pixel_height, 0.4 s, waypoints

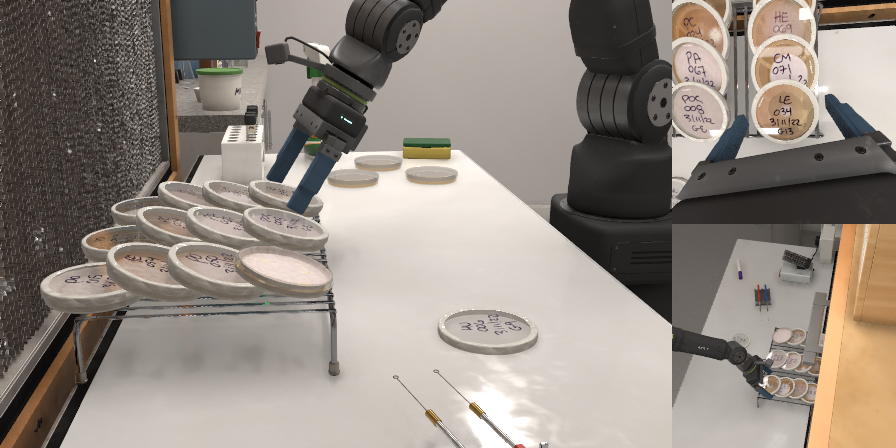R -60 216 906, -52 85 -10, -28 -6 96, 110. Camera 304, 0 28 96, 100 1 0

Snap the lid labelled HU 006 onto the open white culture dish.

R303167113
